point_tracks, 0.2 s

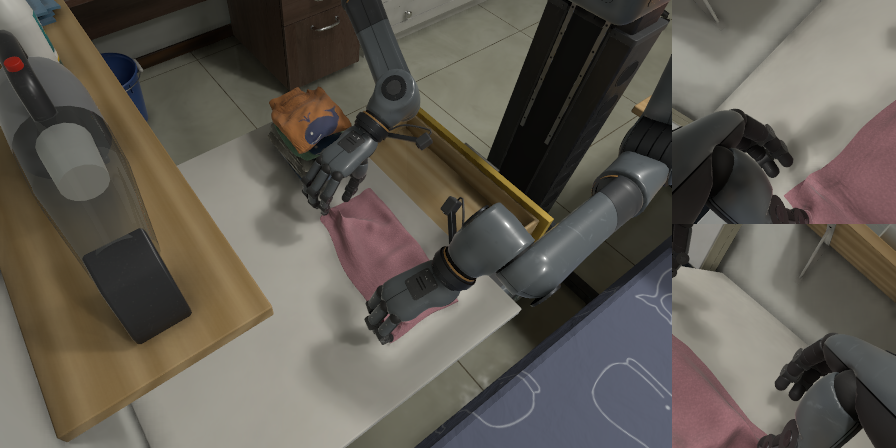R -3 -44 877, -24 72 65, -72 32 -62, 47, tips 17 15 124, 26 78 125, 6 78 125, -15 78 121. L 100 143 755, 0 57 82, 94 -29 20, 43, tips 17 -17 123, 26 -77 124, 6 -77 125, -15 -77 121. Base. Camera 1496, 0 -57 -82
0: (350.4, 146.3, 0.798)
1: (346.0, 194.2, 0.897)
2: (320.4, 204.5, 0.856)
3: (0.017, 0.015, 0.124)
4: (0.026, 0.078, 0.125)
5: (0.006, 0.078, 0.125)
6: (-0.015, 0.078, 0.121)
10: (406.3, 276.6, 0.657)
11: (414.5, 305.7, 0.762)
12: (378.8, 318.4, 0.749)
13: (0.017, -0.017, 0.123)
14: (0.026, -0.077, 0.124)
15: (0.006, -0.077, 0.125)
16: (-0.015, -0.077, 0.121)
base: (0.000, 0.000, 0.000)

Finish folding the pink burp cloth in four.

0: (349.8, 141.7, 0.785)
1: (348.7, 189.0, 0.888)
2: (323.6, 203.4, 0.844)
3: (0.017, 0.014, 0.124)
4: (0.026, 0.080, 0.125)
5: (0.006, 0.080, 0.125)
6: (-0.015, 0.080, 0.121)
10: (406.4, 271.1, 0.649)
11: (417.3, 302.1, 0.753)
12: (376.1, 313.0, 0.742)
13: (0.017, -0.014, 0.123)
14: (0.026, -0.080, 0.124)
15: (0.006, -0.080, 0.124)
16: (-0.015, -0.079, 0.121)
